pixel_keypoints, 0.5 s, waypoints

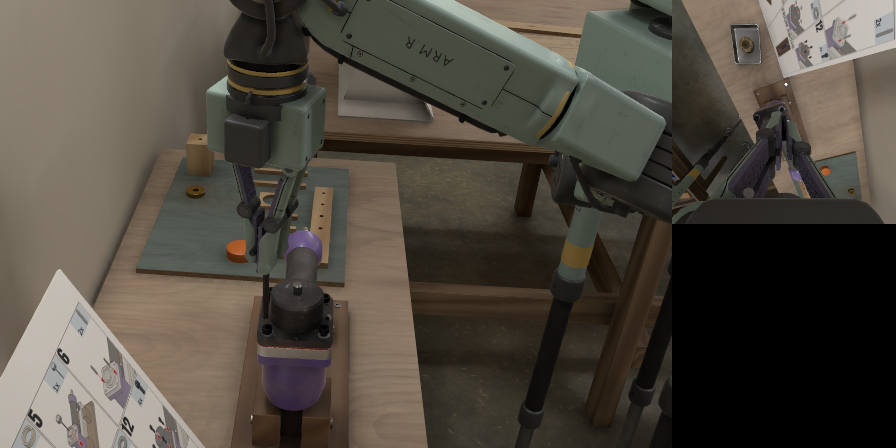R -64 18 722, -6 85 52, -94 -23 26, 4. Camera 666, 6 -85 -52

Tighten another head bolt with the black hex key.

R434325516439504528423515503
